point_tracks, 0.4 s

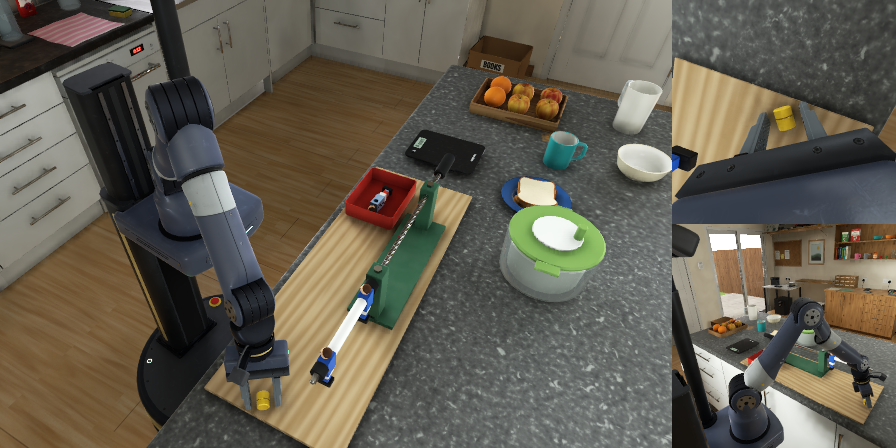R -138 332 913, 3 90 44, -99 8 -10, 44. Base. Camera 899, 1 -73 -69
0: (255.2, 349.1, 0.860)
1: (278.8, 396.8, 0.916)
2: (244.5, 400.8, 0.910)
base: (0.000, 0.000, 0.000)

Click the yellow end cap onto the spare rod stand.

0: (255.7, 349.4, 0.860)
1: (268.6, 398.3, 0.914)
2: (255.7, 399.8, 0.912)
